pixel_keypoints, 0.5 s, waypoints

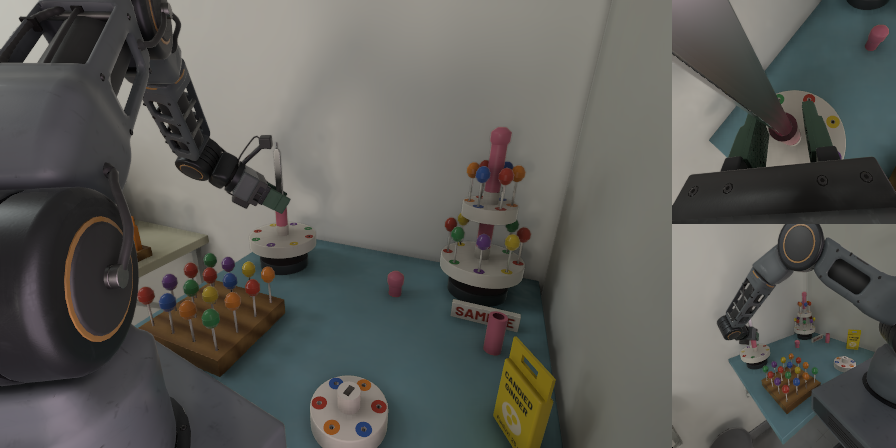R -125 -52 771, 80 43 42, 29 34 -89, 38. Base. Camera 385, -1 -93 -36

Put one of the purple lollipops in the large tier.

R366397461417441461417451457 B500500500
